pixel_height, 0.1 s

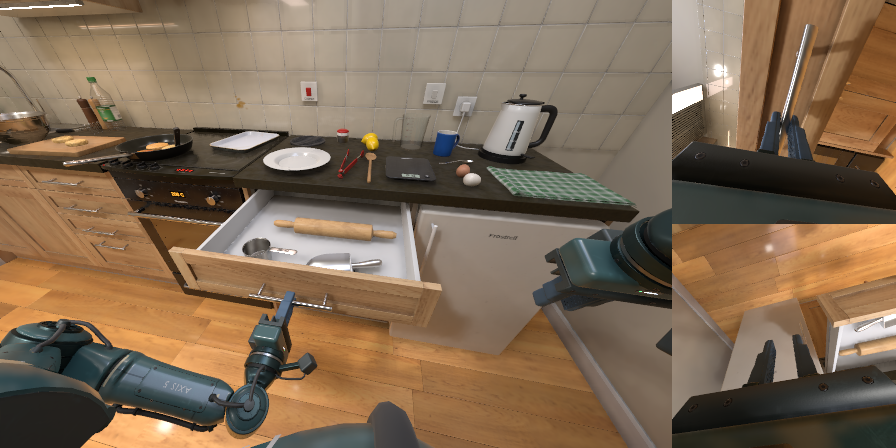R 312 270 196, 7 94 34, -98 0 20, 25. L -107 448 324, 17 -2 99, 0 100 2, 12. Base. Head 12 35. Camera 484, 0 58 81, 100 0 0

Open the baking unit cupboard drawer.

R557298214 L288302035500500500489 B500500500 E499500
